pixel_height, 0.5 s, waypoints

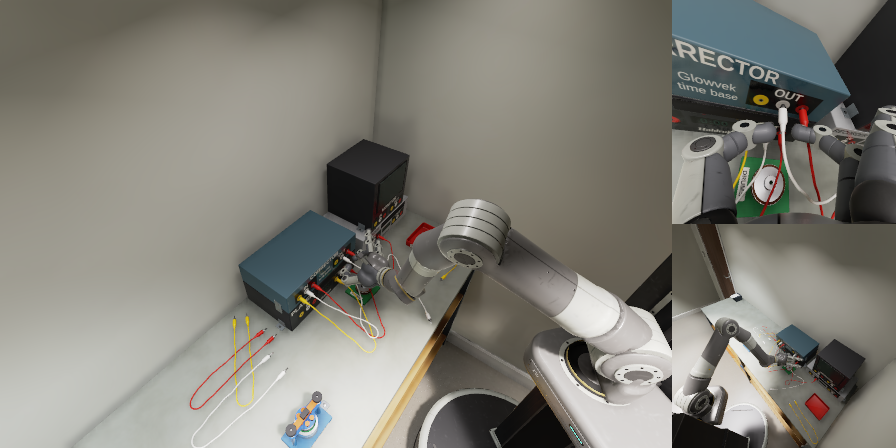R 47 885 792, -54 44 72, 64 -35 69, 18, tips 0 -22 158, 30 121 161, 0 19 161, -30 124 158. Base. Camera 1017, 0 67 75, 100 1 0

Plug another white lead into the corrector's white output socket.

R350261135500500500483t500507500i500503497m500490499r500501499 B500500500
